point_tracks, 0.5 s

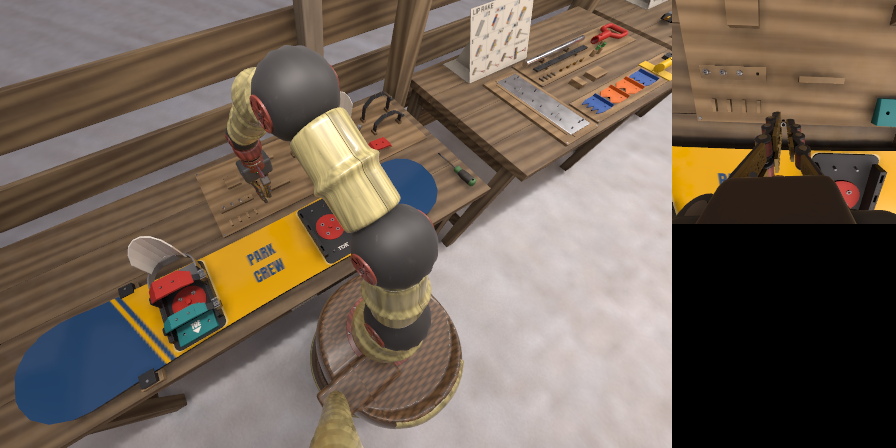R -247 -104 942, -2 47 88, 81 -51 29, 8. Base. Camera 867, 0 -48 -88
0: (256.3, 171.6, 0.836)
1: (261.1, 195.3, 0.938)
2: (268.1, 191.5, 0.946)
base: (0.000, 0.000, 0.000)

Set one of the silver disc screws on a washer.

0: (289.9, 181.8, 0.797)
1: (292.6, 205.0, 0.900)
2: (297.3, 201.6, 0.907)
